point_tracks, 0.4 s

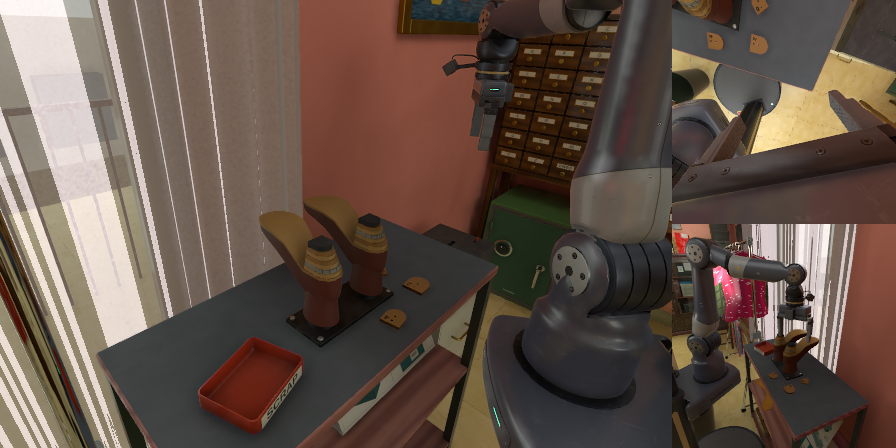R 311 -188 840, -3 89 45, 17 -44 88, 110. Camera 570, 3 -89 -45
0: (489.7, 77.8, 0.785)
1: (483.2, 144.3, 0.783)
2: (473.9, 129.5, 0.897)

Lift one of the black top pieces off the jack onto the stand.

0: (483.7, 78.9, 0.776)
1: (475.3, 146.0, 0.774)
2: (470.1, 131.1, 0.888)
